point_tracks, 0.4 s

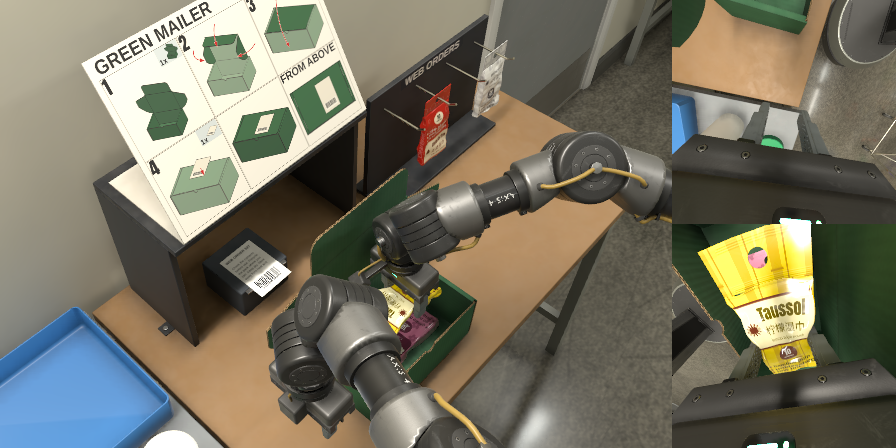R 118 128 1280, 8 58 81, -69 -55 47, 59. L -27 271 1041, 5 61 79, 73 52 -44, 40. Base. Camera 1190, 0 -64 -76
0: (403.1, 259.3, 1.183)
1: (420.6, 311.1, 1.262)
2: (387.0, 283.6, 1.299)
10: (308.8, 378.9, 0.946)
11: (331.2, 430.5, 1.028)
12: (300.3, 403.2, 1.055)
base: (0.000, 0.000, 0.000)

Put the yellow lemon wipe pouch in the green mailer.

0: (403.9, 258.4, 1.184)
1: (420.9, 310.1, 1.263)
2: (387.8, 283.2, 1.299)
10: (309.8, 377.6, 0.947)
11: (331.9, 429.5, 1.028)
12: (301.1, 402.2, 1.055)
